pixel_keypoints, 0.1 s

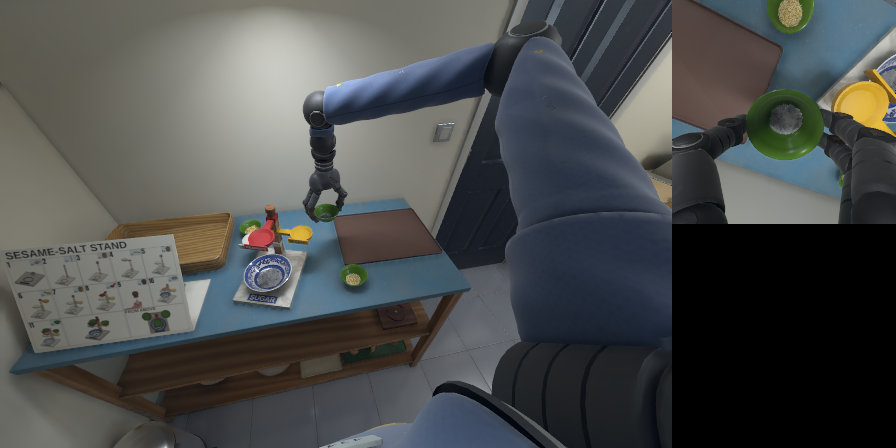R -36 -47 840, 1 76 65, -86 34 -38, 80, tips 0 -55 177, 15 48 178, -15 48 178. Base. Head -22 40. Camera 703, 0 -76 -65

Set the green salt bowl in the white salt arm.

R473430507486467504466477511t500509499i500491499m500492499 B500500500
